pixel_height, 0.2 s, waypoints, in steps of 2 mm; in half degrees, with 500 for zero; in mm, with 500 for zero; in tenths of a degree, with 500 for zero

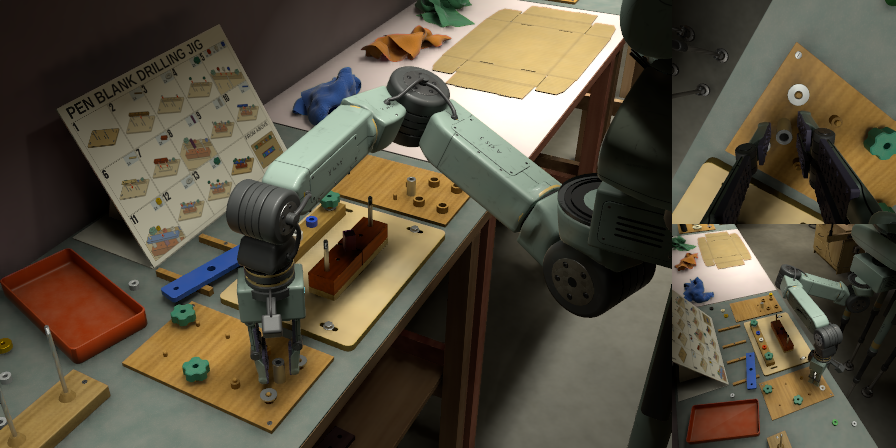R -103 777 820, 0 100 0, -100 0 -7, 29. Base. Camera 1668, -2 56 83, 100 3 0

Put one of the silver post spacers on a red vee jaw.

R277361446500500500471
